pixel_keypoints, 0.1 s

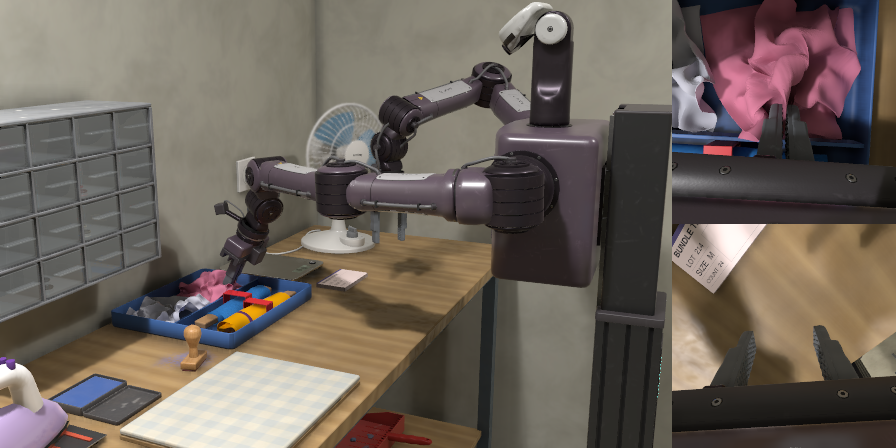R 121 29 1788, 1 98 21, 93 -9 36, 54. L -237 127 1741, -41 82 41, 45 -22 87, 3. Base. Camera 1405, -1 -97 -24

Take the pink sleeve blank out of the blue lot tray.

R551440500536519499563517495 L417496492400558495392563491 B500500500
